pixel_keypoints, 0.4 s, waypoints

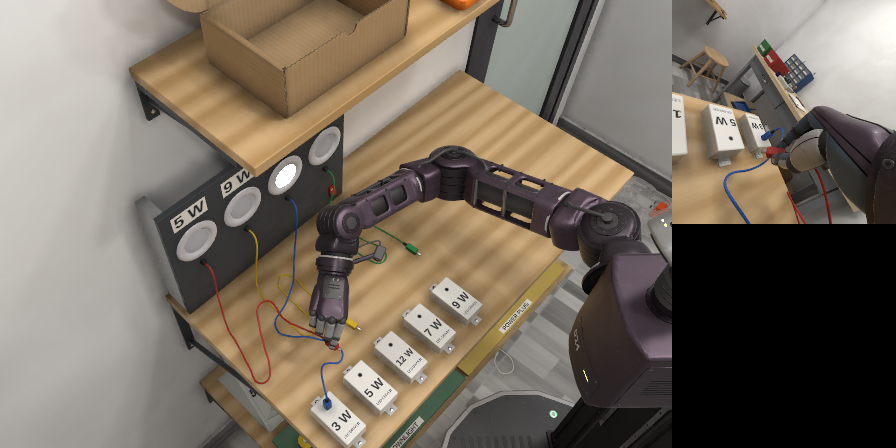R -6 199 1141, -13 84 52, -2 52 -85, 0, tips 12 31 105, 13 50 106, 5 38 53, -8 36 47, -18 34 43. Base. Camera 1132, 1 -59 -81

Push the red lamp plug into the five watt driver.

R549606511516685489519693495t503524490i504478491m500500500r500499500l500500500 B500500500
